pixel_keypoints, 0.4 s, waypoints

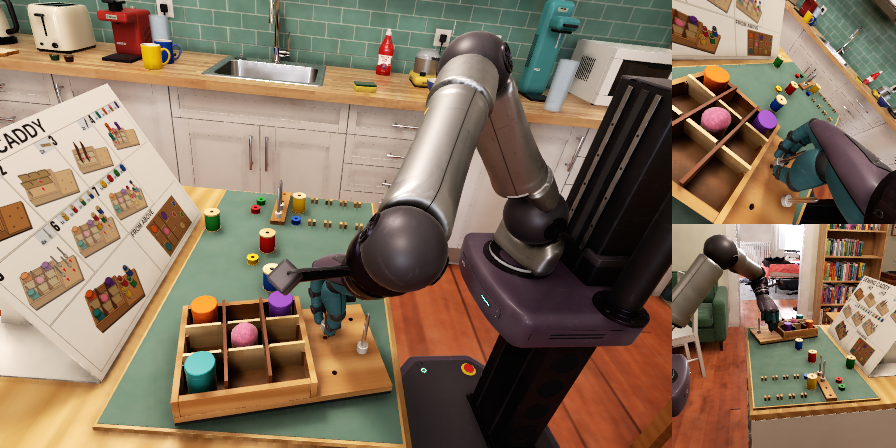R -12 134 548, -10 83 54, -33 -54 77, 7, tips 15 35 125, 23 58 125, 7 56 127, -10 43 56, -22 42 51. Base. Camera 1310, 10 -85 -52

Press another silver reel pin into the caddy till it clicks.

R499550511492658515488642504t500510497i499496499m500494498r500500500l500500500 B500500500
